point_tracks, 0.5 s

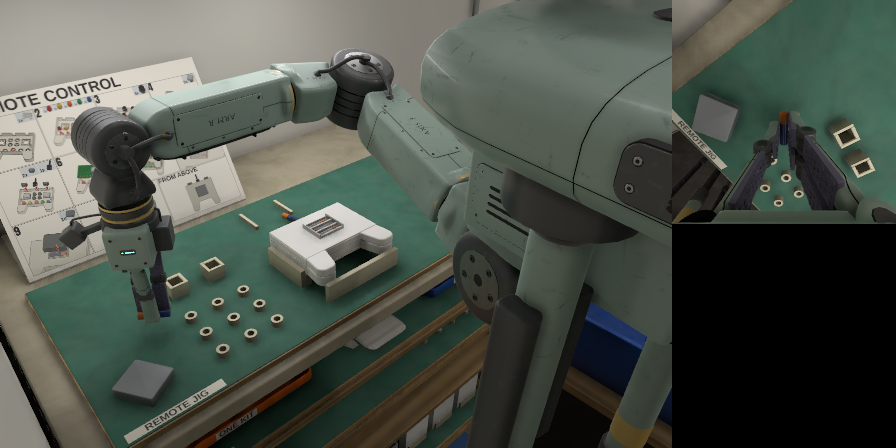R -255 114 745, 1 85 53, -15 -52 84, 10. Base. Camera 551, -1 -85 -53
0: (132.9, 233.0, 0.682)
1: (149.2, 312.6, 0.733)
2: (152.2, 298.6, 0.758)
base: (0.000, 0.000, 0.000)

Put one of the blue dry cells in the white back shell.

0: (215.2, 185.6, 0.730)
1: (228.0, 262.5, 0.783)
2: (224.1, 252.6, 0.804)
